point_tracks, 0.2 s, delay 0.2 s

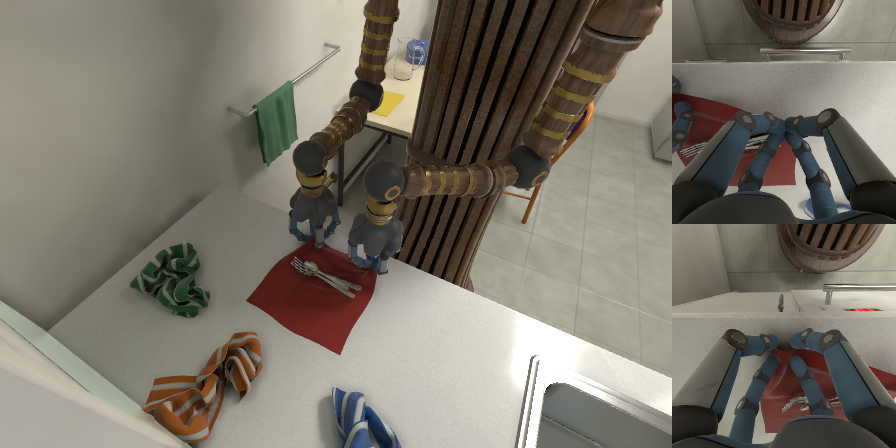R -60 34 1004, 0 67 74, 26 72 -64, 31, tips 0 -24 179, 25 0 179, 0 26 179, -26 0 179. L 95 102 887, 0 67 75, 96 -20 17, 3, tips 0 13 174, 9 1 172, 1 -10 172, -10 3 172. Camera 1701, 0 -67 -75
0: (312.8, 205.9, 0.914)
1: (312.8, 228.2, 1.020)
2: (316.7, 241.0, 0.987)
3: (0.000, -0.024, 0.179)
4: (0.025, 0.000, 0.179)
5: (0.000, 0.026, 0.179)
6: (-0.026, 0.000, 0.179)
10: (375.3, 232.5, 0.798)
11: (375.5, 261.1, 0.889)
12: (367.1, 263.0, 0.885)
13: (0.000, 0.013, 0.174)
14: (0.009, 0.001, 0.172)
15: (0.001, -0.010, 0.172)
16: (-0.010, 0.003, 0.172)

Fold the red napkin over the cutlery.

0: (313.2, 207.5, 0.911)
1: (313.7, 231.5, 1.012)
2: (316.5, 240.7, 0.989)
3: (0.000, -0.016, 0.179)
4: (0.016, 0.000, 0.179)
5: (0.000, 0.018, 0.179)
6: (-0.017, 0.000, 0.179)
10: (375.3, 232.5, 0.798)
11: (374.9, 261.3, 0.889)
12: (367.7, 262.9, 0.885)
13: (0.000, -0.001, 0.165)
14: (-0.011, 0.000, 0.158)
15: (0.000, 0.011, 0.158)
16: (0.011, 0.000, 0.157)
